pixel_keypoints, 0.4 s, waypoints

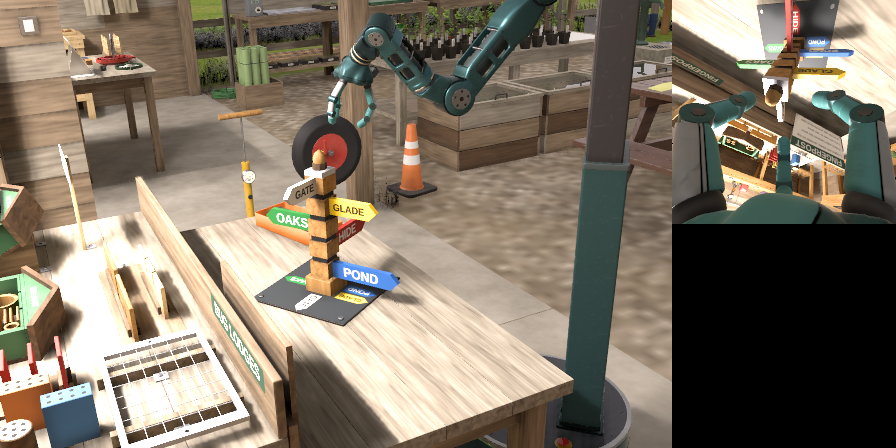R 19 -270 1760, -23 92 32, 41 39 -82, 75, tips 0 -45 152, 39 23 152, -40 23 152. Base. Camera 892, -5 -93 -38

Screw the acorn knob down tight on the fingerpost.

R559265508530321506547339503t500501500i500500500m500500500
